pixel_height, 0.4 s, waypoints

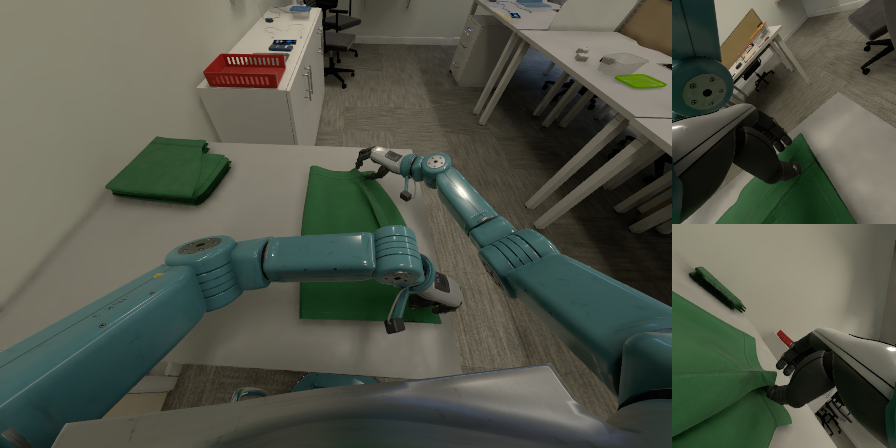R 89 477 550, -46 81 37, -63 -59 51, 28, tips 15 25 125, 21 68 126, 4 68 126. L 188 483 133, 0 100 0, -100 0 2, 28, tips 15 -25 124, 21 -69 126, 4 -69 126. Base. Head -6 54. Camera 521, 0 81 58, 100 0 0

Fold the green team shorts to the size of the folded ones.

R364169047500500500516t500492500i500508500m500508500 L427305040500499500515t500508500i500493500m500493500 B500500500
